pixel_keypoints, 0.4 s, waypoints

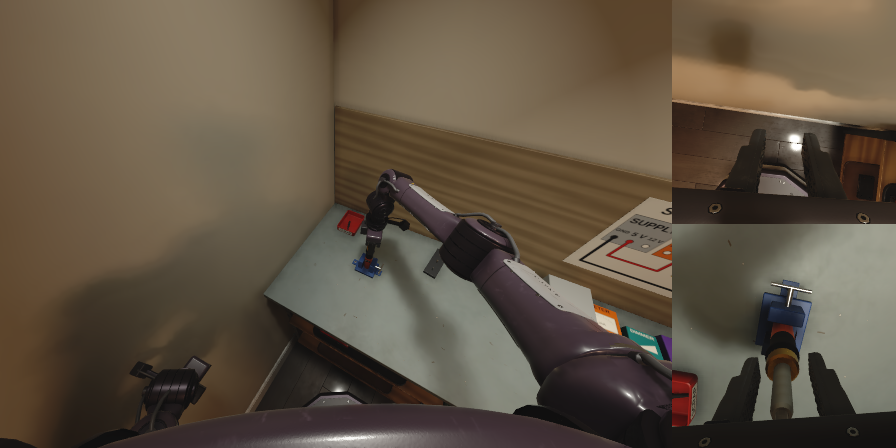R 127 81 823, 0 67 75, -20 73 -65, 40. L -376 411 592, -35 49 80, 42 -68 60, 30. Base. Camera 821, 0 -66 -75

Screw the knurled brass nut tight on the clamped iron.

R539498498534528482533535514 L346741500 B500500500
